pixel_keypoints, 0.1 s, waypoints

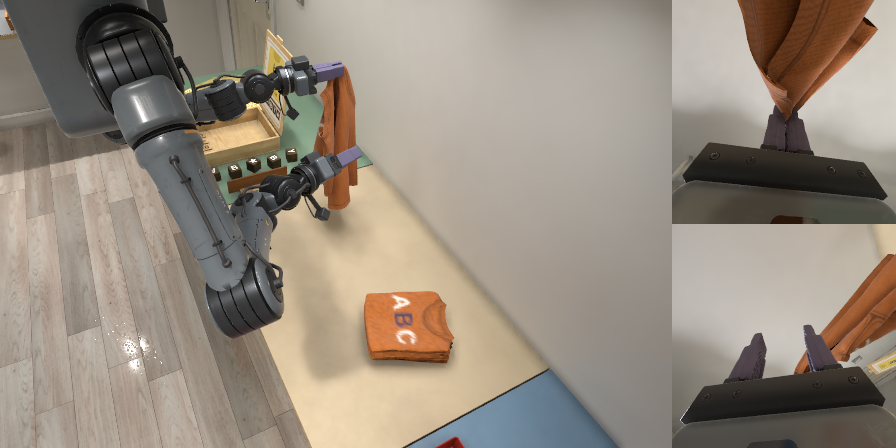R 28 -155 1075, 69 -43 58, -53 24 81, 53. L 5 -383 1130, 93 -28 24, -37 -67 64, 7. Base. Camera 1861, 5 -70 -71

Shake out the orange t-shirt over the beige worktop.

R459436539505408540486412534 L455279499500262499503267503 B500500500
